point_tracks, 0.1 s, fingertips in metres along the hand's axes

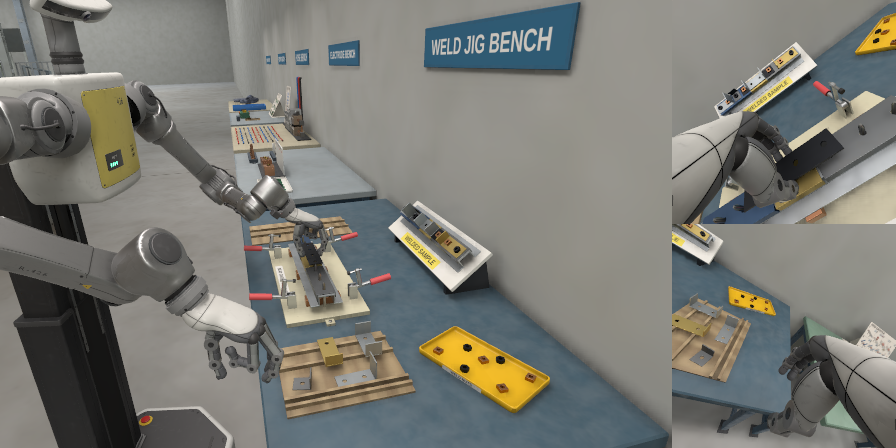R -148 235 690, 3 93 36, 100 -1 -6, 58, tips 13 14 134, 25 88 136, 6 88 136, -11 44 71. L -76 85 1324, 6 93 35, -97 14 -21, 35, tips 14 -24 134, 26 -75 135, 7 -75 136, -12 -47 60. Base. Camera 649, -3 -93 -36
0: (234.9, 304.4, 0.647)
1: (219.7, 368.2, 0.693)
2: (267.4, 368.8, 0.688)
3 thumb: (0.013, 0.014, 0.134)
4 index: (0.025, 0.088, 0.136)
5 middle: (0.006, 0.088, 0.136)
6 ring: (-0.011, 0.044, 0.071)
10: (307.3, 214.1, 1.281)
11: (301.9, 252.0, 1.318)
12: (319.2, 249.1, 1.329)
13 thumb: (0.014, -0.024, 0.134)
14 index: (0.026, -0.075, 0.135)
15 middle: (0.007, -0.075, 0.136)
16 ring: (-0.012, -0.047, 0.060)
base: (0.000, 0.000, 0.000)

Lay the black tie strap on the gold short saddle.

0: (234.7, 304.4, 0.647)
1: (219.7, 368.2, 0.693)
2: (267.2, 368.8, 0.688)
3 thumb: (0.012, 0.014, 0.134)
5 middle: (0.006, 0.089, 0.136)
10: (307.1, 214.2, 1.280)
11: (304.1, 251.6, 1.319)
12: (316.9, 249.4, 1.328)
13 thumb: (0.016, -0.039, 0.131)
14 index: (0.025, -0.068, 0.134)
15 middle: (0.006, -0.068, 0.133)
